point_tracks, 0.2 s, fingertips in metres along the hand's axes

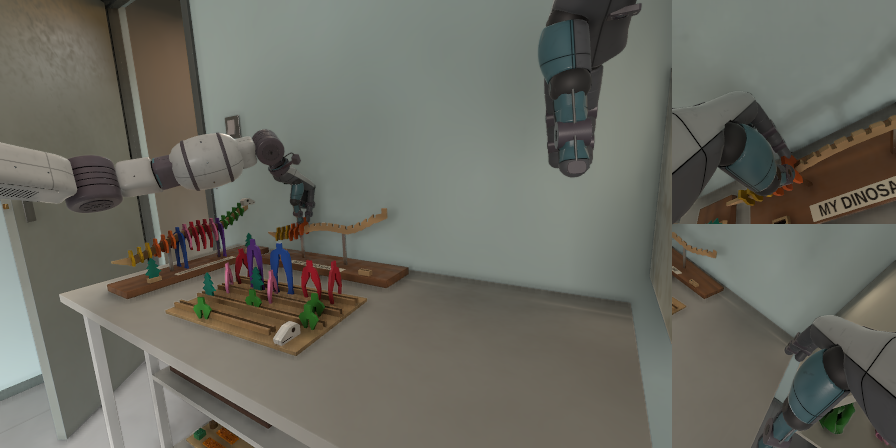R 233 -69 351, 6 98 18, 51 -19 84, 119, tips 21 -14 152, 30 130 154, 6 130 155. L -104 -22 1126, 5 98 19, -53 19 -83, 1, tips 21 -42 153, 25 -72 155, 9 -56 79. Base. Camera 338, -6 -98 -18
0: (576.4, 22.7, 0.329)
1: (573.1, 155.5, 0.293)
2: (565.8, 151.9, 0.410)
3 thumb: (0.021, -0.014, 0.152)
4 index: (0.030, 0.130, 0.154)
5 middle: (0.006, 0.130, 0.155)
10: (300.0, 178.6, 1.103)
11: (300.6, 216.8, 1.117)
12: (304.6, 215.7, 1.135)
13 thumb: (0.021, -0.042, 0.153)
14 index: (0.025, -0.072, 0.155)
15 middle: (0.009, -0.056, 0.079)
base: (0.000, 0.000, 0.000)

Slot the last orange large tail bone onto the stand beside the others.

0: (576.9, 23.3, 0.329)
1: (573.4, 155.9, 0.293)
2: (566.2, 152.2, 0.410)
10: (300.4, 182.7, 1.106)
11: (301.0, 220.8, 1.120)
12: (304.8, 219.7, 1.137)
13 thumb: (0.023, -0.057, 0.148)
14 index: (0.027, -0.057, 0.150)
